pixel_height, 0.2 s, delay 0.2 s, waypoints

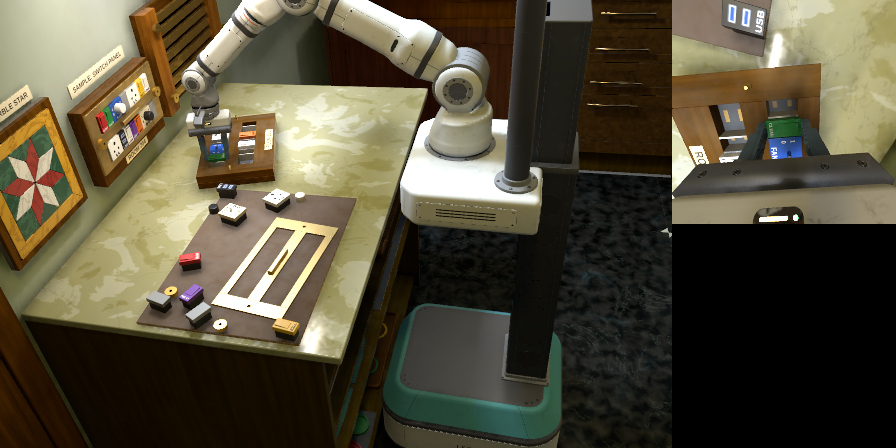R -408 881 1514, -1 100 -1, -100 -1 -6, 46. Base. Camera 940, -6 60 80, 100 9 0

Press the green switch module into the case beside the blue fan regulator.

R217160039501501500490 B501500500
